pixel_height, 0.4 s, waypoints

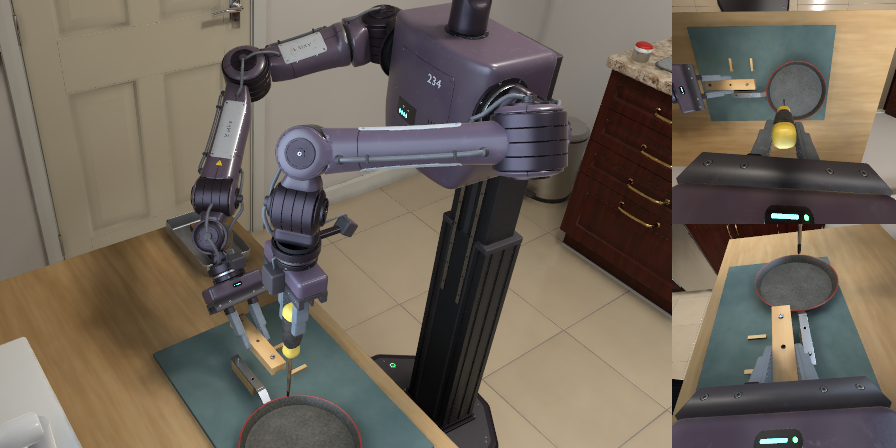R -82 965 924, 44 68 -59, -80 1 -59, 30. L -11 752 765, 0 100 0, 51 0 -86, 29. Base. Camera 1042, 4 60 80, 100 -7 0

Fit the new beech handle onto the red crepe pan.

R248338079500500500470 L292318291500500500472 B500500500
